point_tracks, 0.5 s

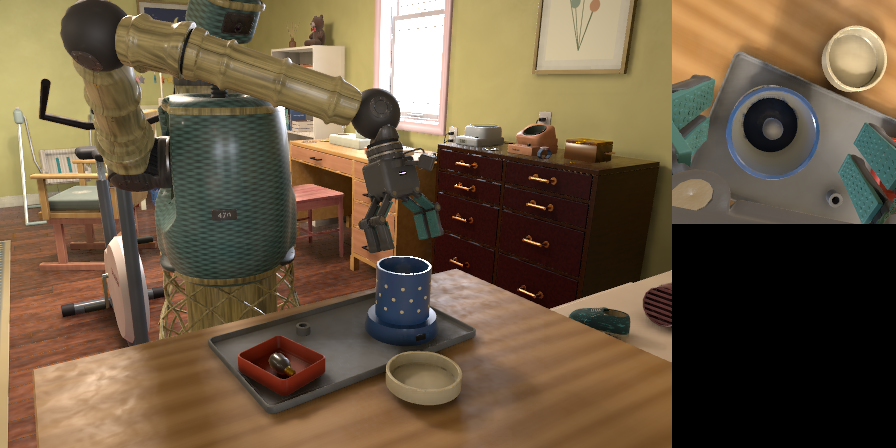R 123 34 896, 24 97 -4, -76 16 -63, 112. Camera 443, 0 -96 -27
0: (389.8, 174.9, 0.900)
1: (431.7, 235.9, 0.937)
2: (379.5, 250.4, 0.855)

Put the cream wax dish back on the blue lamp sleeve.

0: (414.8, 170.2, 0.797)
1: (441.6, 244.2, 0.814)
2: (419.8, 250.7, 0.782)
